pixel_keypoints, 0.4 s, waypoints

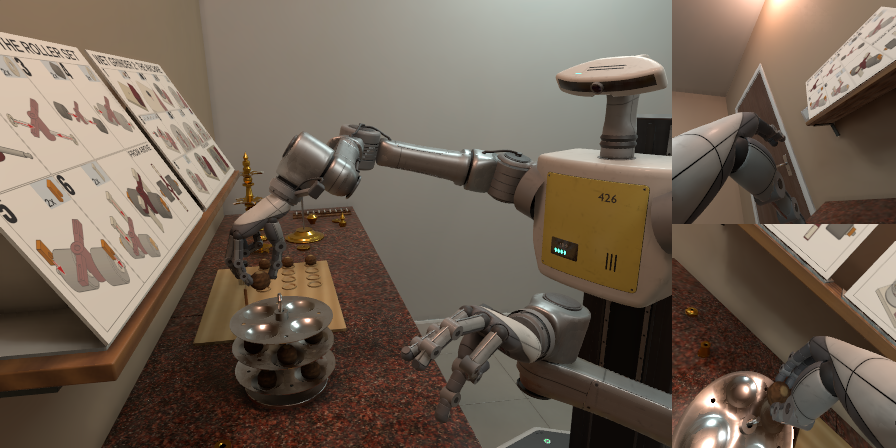R -141 93 879, 6 96 28, -96 13 -25, 28, tips 15 28 134, 25 72 136, 7 73 135, -11 47 60. L 105 178 533, -74 60 -30, 32 71 63, 104, tips 9 10 133, 25 -111 135, 7 -113 136, -11 -44 71. Base. Camera 558, -5 -96 -27

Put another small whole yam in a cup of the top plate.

R416519459432612458413617462t499511497i499495499m499496499r500499500 L660630500602772500581690501t500500500i501498499m500501500r500500500 B500500500
